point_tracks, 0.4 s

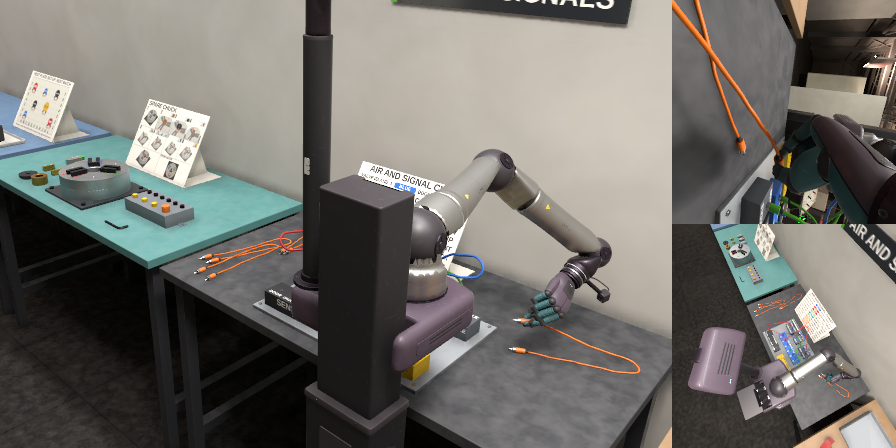R 463 231 1587, -78 51 36, -16 40 -90, 2, tips 15 35 124, 16 59 125, 7 45 63, -10 43 56, -22 41 51. Base. Camera 1726, 2 -92 -40
0: (572.4, 295.7, 1.544)
1: (526.5, 316.6, 1.597)
2: (527.4, 321.3, 1.578)
3: (0.015, 0.035, 0.124)
4: (0.016, 0.059, 0.125)
5: (0.007, 0.045, 0.063)
6: (-0.010, 0.043, 0.056)
7: (-0.022, 0.041, 0.051)
base: (0.000, 0.000, 0.000)

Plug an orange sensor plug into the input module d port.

0: (566.6, 310.6, 1.526)
1: (522.0, 337.5, 1.557)
2: (525.0, 342.3, 1.539)
3: (0.017, 0.057, 0.115)
4: (0.019, 0.037, 0.116)
7: (-0.022, 0.042, 0.052)
